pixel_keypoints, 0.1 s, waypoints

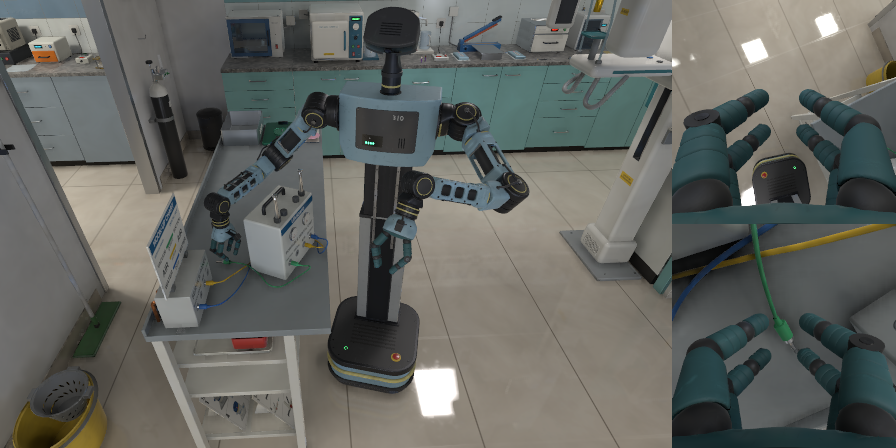R -406 109 1553, 0 81 59, -60 48 -65, 25, tips 19 -20 131, 19 21 131, -19 21 131, -19 -21 131. L 130 106 1073, -34 93 12, -91 -36 21, 25, tips 19 21 131, 19 -21 131, -19 -21 131, -19 20 132. Base. Camera 1928, -1 -80 -60

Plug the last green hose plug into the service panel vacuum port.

R387506501398538502387550498t500500500m500500500r500499500 L567495500543554500556563501r500500500 B499500500
